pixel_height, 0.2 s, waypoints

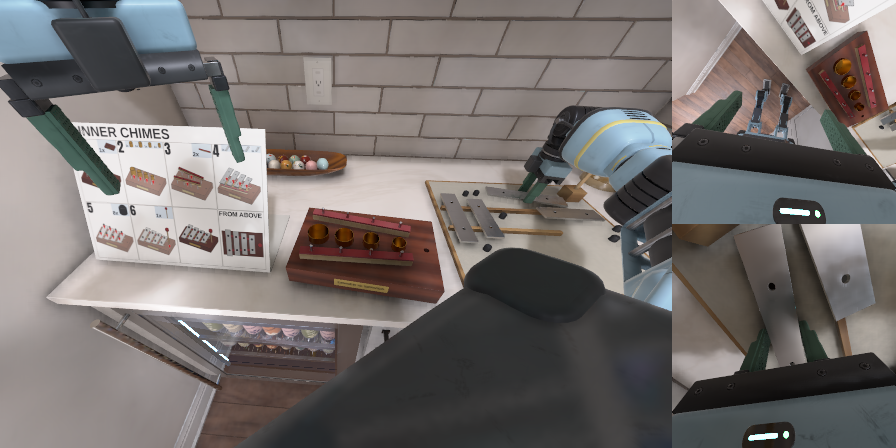R 571 411 540, 0 100 0, -27 0 -96, 42. L -166 120 211, 0 100 0, 86 0 51, 110. Base. Camera 438, 0 71 71, 100 0 0

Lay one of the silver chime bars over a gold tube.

R534182068500500500492 L176162318 B500500500
